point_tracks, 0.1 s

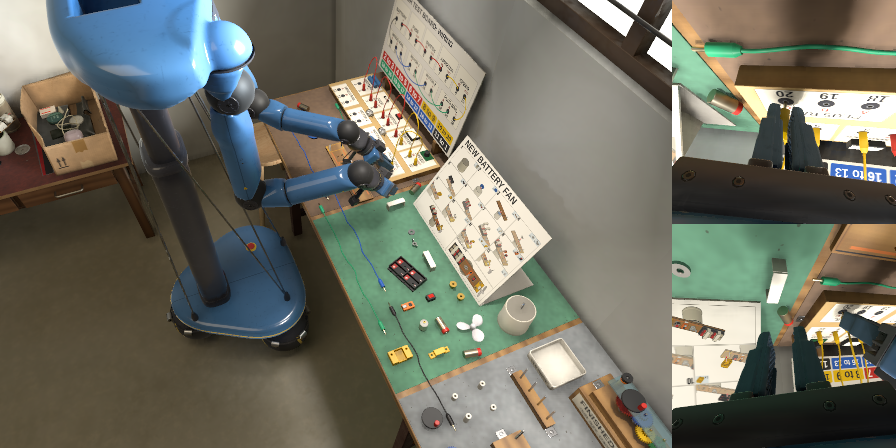R 172 -115 1619, 46 11 88, -69 -57 44, 21. L 182 -205 1770, 64 39 66, -13 -79 60, 10. Base. Camera 1339, 0 -61 -80
0: (374.1, 180.0, 1.514)
1: (393.9, 190.5, 1.610)
2: (384.3, 183.5, 1.628)
10: (366.5, 147.2, 1.691)
11: (386.4, 161.1, 1.779)
12: (388.1, 167.3, 1.761)
base: (0.000, 0.000, 0.000)

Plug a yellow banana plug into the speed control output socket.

0: (374.4, 180.1, 1.514)
1: (394.1, 190.7, 1.611)
2: (384.5, 183.7, 1.629)
10: (366.5, 147.9, 1.694)
11: (386.4, 162.9, 1.779)
12: (387.5, 167.1, 1.767)
